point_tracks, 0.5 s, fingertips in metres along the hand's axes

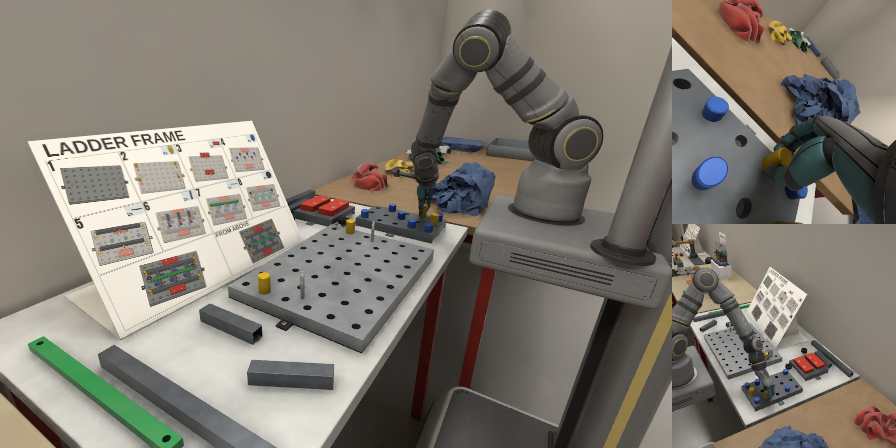R 269 -47 1111, -3 93 37, 51 -31 81, 17, tips 13 25 104, 20 54 105, 5 55 105. Base. Camera 388, 3 -93 -37
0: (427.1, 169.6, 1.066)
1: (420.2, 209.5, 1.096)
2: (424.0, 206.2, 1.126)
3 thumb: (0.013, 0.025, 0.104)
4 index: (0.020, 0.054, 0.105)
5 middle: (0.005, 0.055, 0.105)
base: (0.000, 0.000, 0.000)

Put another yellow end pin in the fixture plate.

0: (427.8, 142.4, 1.027)
1: (421.6, 184.0, 1.063)
2: (423.6, 182.3, 1.081)
3 thumb: (0.014, 0.038, 0.099)
4 index: (0.019, 0.047, 0.103)
5 middle: (0.005, 0.046, 0.102)
